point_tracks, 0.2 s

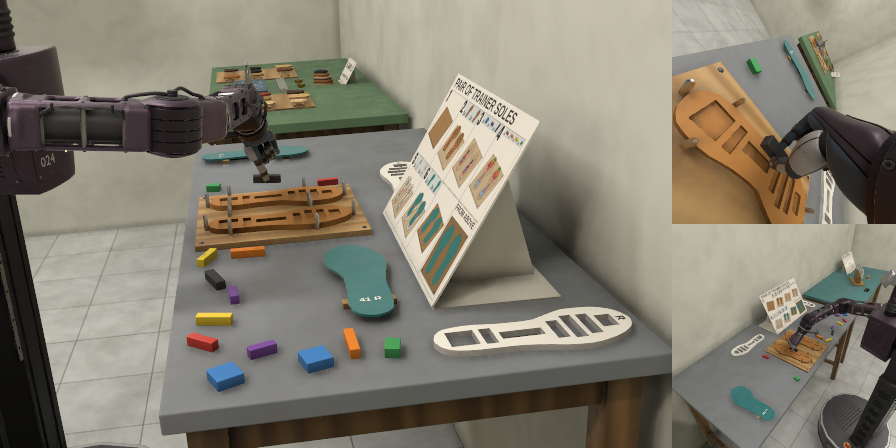R -143 -99 1559, 33 88 36, -13 -34 93, 4, tips 13 27 105, 13 50 105, 5 38 53, -8 35 47, -18 35 43. Base. Camera 502, -5 -94 -34
0: (242.9, 120.1, 1.516)
1: (264.9, 176.2, 1.548)
2: (264.4, 172.9, 1.571)
3: (0.013, 0.027, 0.105)
4: (0.013, 0.050, 0.105)
5: (0.005, 0.038, 0.053)
6: (-0.008, 0.035, 0.047)
7: (-0.018, 0.035, 0.043)
base: (0.000, 0.000, 0.000)

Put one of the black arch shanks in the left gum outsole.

0: (243.1, 124.3, 1.523)
1: (265.2, 180.2, 1.552)
2: (264.6, 177.9, 1.571)
3: (0.014, 0.042, 0.099)
4: (0.015, 0.036, 0.100)
5: (0.005, 0.037, 0.053)
7: (-0.018, 0.034, 0.043)
